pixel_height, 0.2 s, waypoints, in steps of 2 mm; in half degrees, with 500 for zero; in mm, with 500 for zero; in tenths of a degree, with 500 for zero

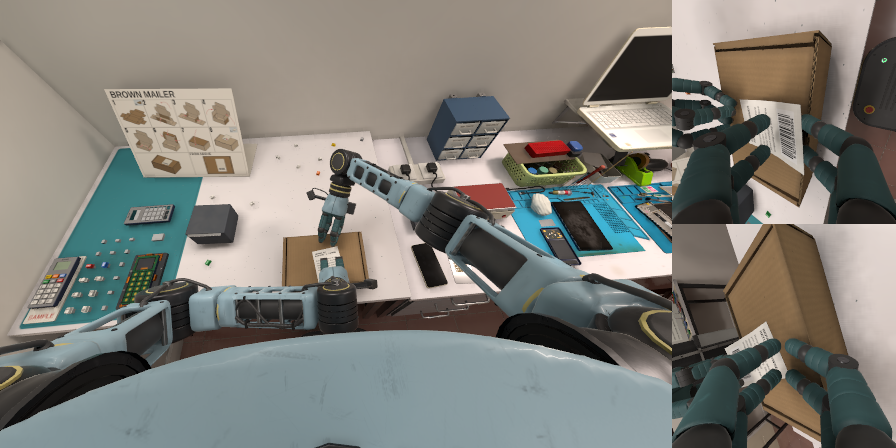R -22 593 290, -23 72 -66, 23 70 68, 3, tips 18 -10 131, 19 9 130, -19 9 131, -19 -10 131. L -8 579 175, -5 87 50, 9 50 -86, 27, tips 19 22 131, 19 -21 131, -19 -22 131, -19 23 131. Base. Camera 1486, 0 87 50, 100 0 0

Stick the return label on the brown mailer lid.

R328239443500500499524t500500499i500525506m500522505r500501500 L332274453499501500501t500500500i500499500m500500500r500497500 B499499500
